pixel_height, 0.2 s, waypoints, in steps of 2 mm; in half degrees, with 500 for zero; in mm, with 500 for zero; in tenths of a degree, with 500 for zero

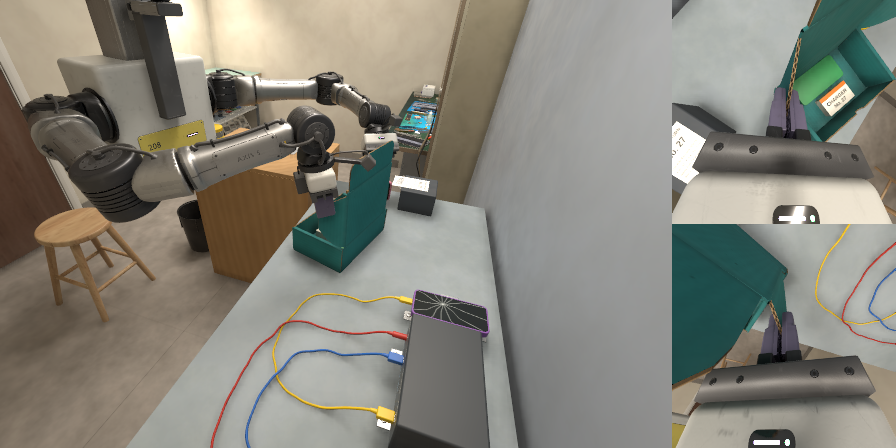R -6 353 563, 18 98 3, 22 -1 -98, 2. L 150 366 799, 14 64 -75, -98 1 -18, 2. Base. Camera 1336, 3 57 82, 100 -5 0

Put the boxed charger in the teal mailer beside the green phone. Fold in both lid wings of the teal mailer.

R324206492500525500498 L378171484501476501498 B500500500
